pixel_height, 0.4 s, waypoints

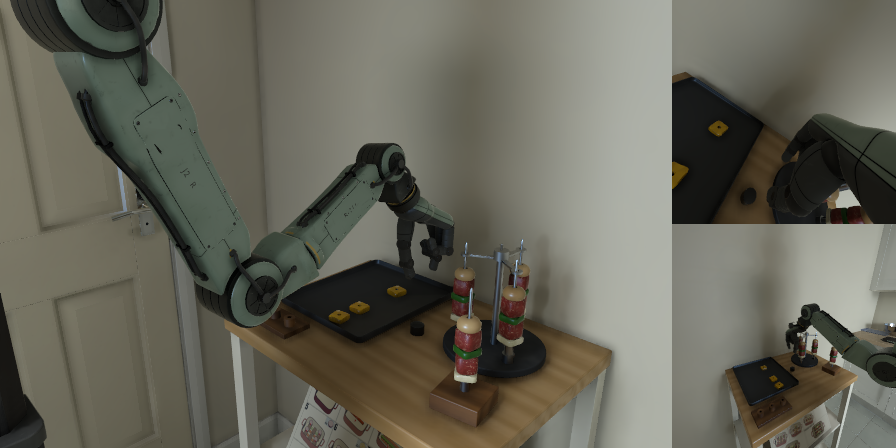R 168 438 1038, 2 100 -3, 81 0 59, 27, tips 20 24 149, 19 88 150, 8 53 89, -14 48 80. Base. Camera 584, 0 32 95, 100 1 0

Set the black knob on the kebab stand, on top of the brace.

R418323019503476502500t500501500i500499500m500500500r500500500 B500500500
